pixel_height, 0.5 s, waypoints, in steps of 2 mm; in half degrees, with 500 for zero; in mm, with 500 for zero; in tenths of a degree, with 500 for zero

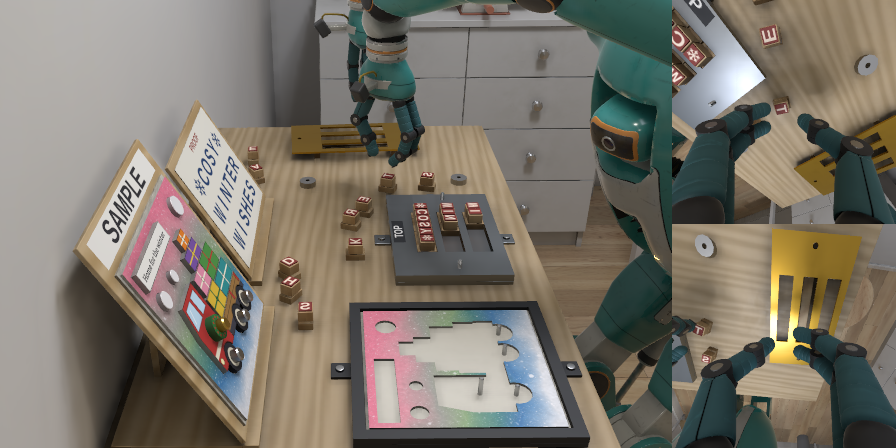R 45 455 1252, -1 100 0, -18 0 98, 20, tips 0 -19 146, 12 18 147, -12 18 147. L 72 490 1104, 1 100 0, -79 1 62, 29, tips 0 24 145, 12 -22 147, -12 -22 147. Base. Camera 1408, 0 49 87, 100 1 0

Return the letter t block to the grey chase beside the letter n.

R364095477500500500501t500499500i500501501m500500500 L385157454500503500499t500500501i500500500m500500499 B500500500
